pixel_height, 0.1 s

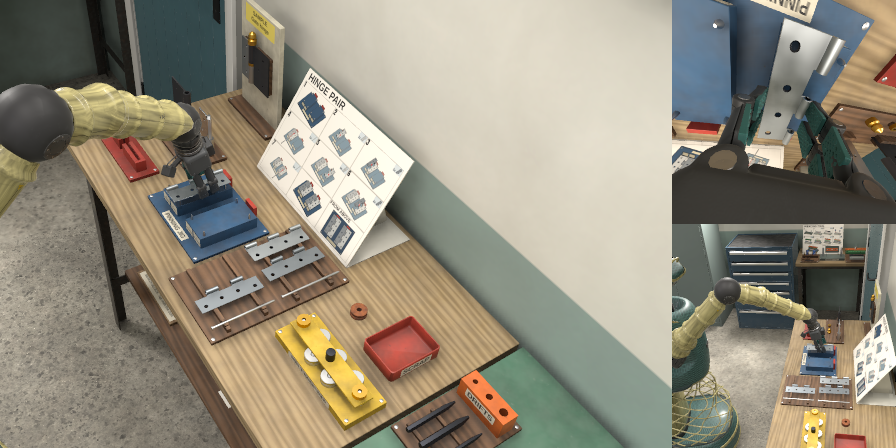R -226 1145 1321, 12 95 30, -55 -18 81, 51. Base. Camera 1216, 6 69 72, 100 -9 0

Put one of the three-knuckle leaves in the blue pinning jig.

R203181067498499501488 B500500500
